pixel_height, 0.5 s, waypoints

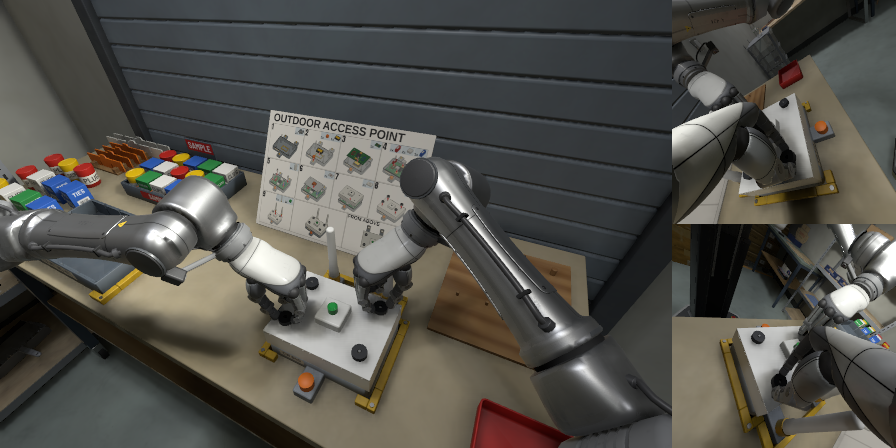R 50 478 347, 0 100 0, -98 0 -20, 9, tips 16 32 135, 17 68 135, 7 47 75, -11 44 67. L -115 476 330, 0 100 0, -98 0 21, 9, tips 16 -32 134, 17 -68 136, 7 -48 75, -11 -44 66. Base. Camera 573, -4 64 77, 100 6 0

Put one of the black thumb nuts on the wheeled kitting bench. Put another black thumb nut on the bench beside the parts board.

R379302100500500500491t502516495i502486496m500500494r500502494 L283313100500500500491t501486496i502514496m500500494r500499495 B500500500
